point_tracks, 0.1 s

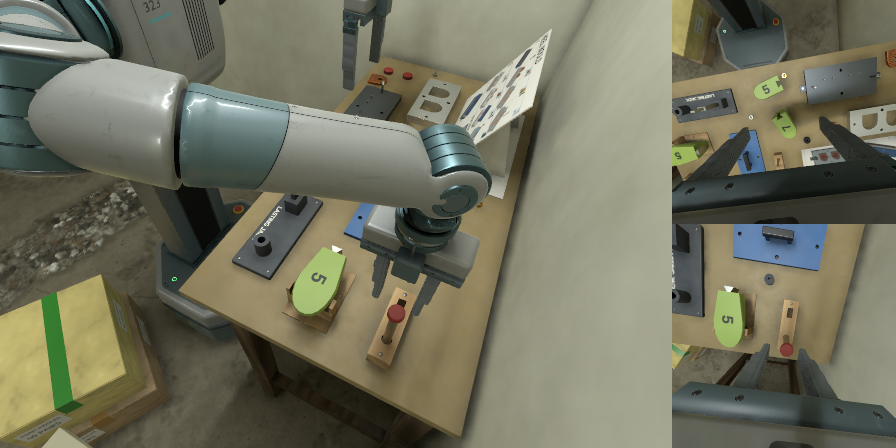R 94 110 542, -3 62 79, 90 36 -25, 53. L 60 -350 806, -2 63 78, 46 -68 56, 128. Base. Camera 1477, 3 -63 -78
0: (412.9, 252.0, 0.447)
1: (374.9, 285.8, 0.551)
2: (420.0, 305.7, 0.533)
10: (366.3, 10.5, 0.713)
11: (374.5, 54.7, 0.848)
12: (346.8, 83.5, 0.765)
base: (0.000, 0.000, 0.000)

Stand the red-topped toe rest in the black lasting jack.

0: (414.5, 261.0, 0.453)
1: (377.1, 293.6, 0.557)
2: (421.8, 313.3, 0.538)
10: (366.2, 10.4, 0.713)
11: (374.4, 54.6, 0.848)
12: (346.7, 83.4, 0.765)
